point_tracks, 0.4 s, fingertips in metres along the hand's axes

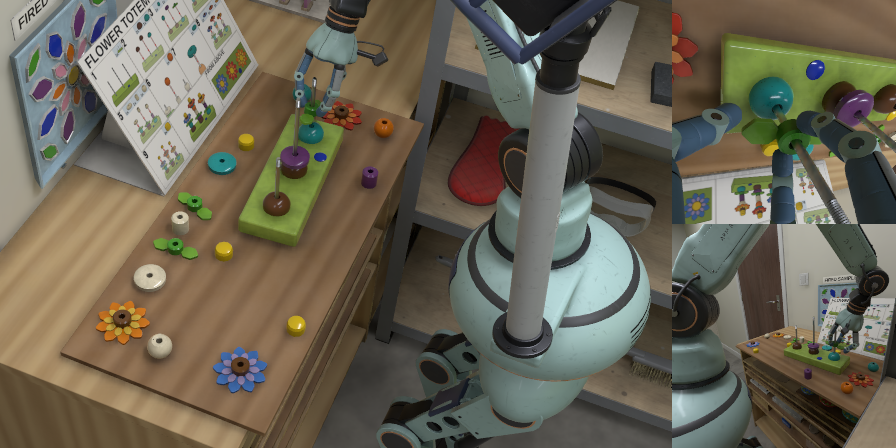R -38 -230 1883, -30 85 44, -50 25 -83, 43, tips 0 -45 147, 20 9 152, -18 9 152. Base. Camera 1378, 8 -67 -74
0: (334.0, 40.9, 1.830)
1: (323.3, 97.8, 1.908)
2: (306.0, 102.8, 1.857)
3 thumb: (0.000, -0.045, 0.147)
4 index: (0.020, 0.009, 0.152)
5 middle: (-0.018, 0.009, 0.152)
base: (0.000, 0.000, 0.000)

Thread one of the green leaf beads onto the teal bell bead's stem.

0: (333.7, 55.1, 1.857)
1: (319.7, 111.8, 1.926)
2: (307.0, 115.1, 1.886)
4 index: (0.008, 0.008, 0.148)
5 middle: (-0.007, 0.009, 0.148)
